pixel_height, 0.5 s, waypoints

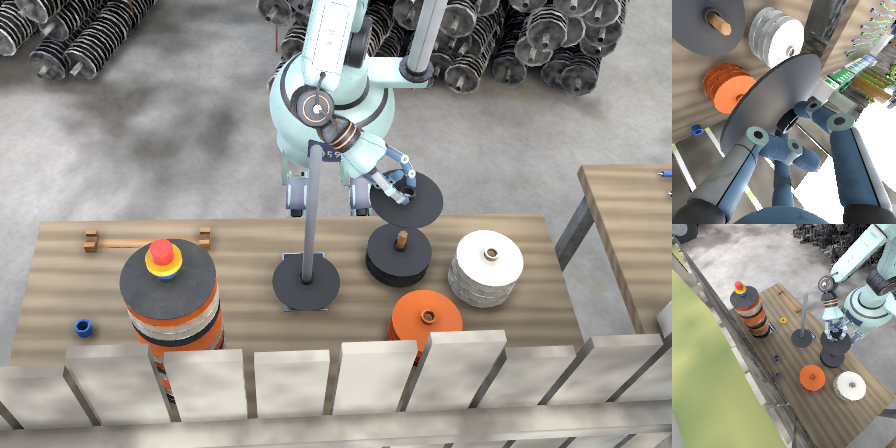R 202 1033 852, 74 61 -27, 57 -79 -21, 34, tips 0 28 102, 23 9 149, -21 8 149. Base. Camera 1335, 6 80 59, 100 -7 0

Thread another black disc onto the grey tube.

R398160422501504500485t500500499i490498497m510499497
